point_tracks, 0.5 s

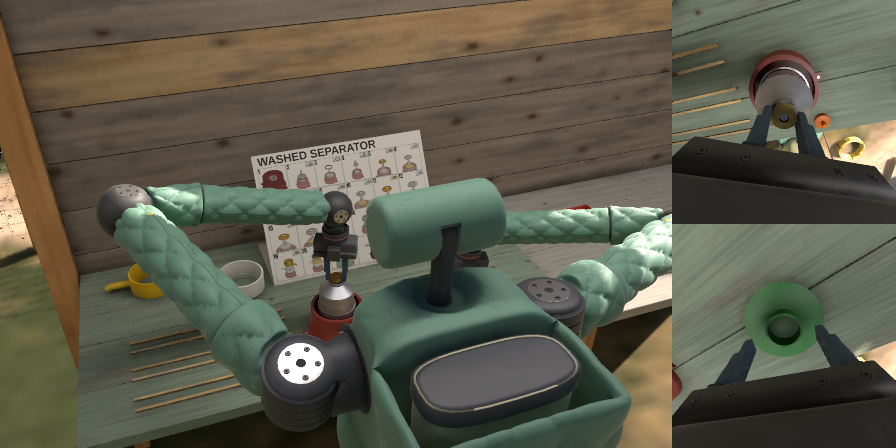R 363 188 1783, 1 84 54, 100 -2 1, 84. L 1 137 1665, 1 84 54, 99 6 -12, 33. Base. Camera 1199, -2 -84 -54
0: (466.6, 254.9, 1.718)
1: (444.2, 289.5, 1.782)
2: (480.5, 288.6, 1.784)
10: (334.7, 237.0, 1.601)
11: (345.2, 275.1, 1.662)
12: (325.4, 273.8, 1.668)
base: (0.000, 0.000, 0.000)

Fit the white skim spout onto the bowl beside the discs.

0: (466.6, 254.9, 1.718)
1: (444.2, 289.5, 1.783)
2: (480.5, 288.6, 1.784)
10: (334.8, 237.1, 1.601)
11: (338.4, 279.1, 1.649)
12: (332.4, 269.8, 1.683)
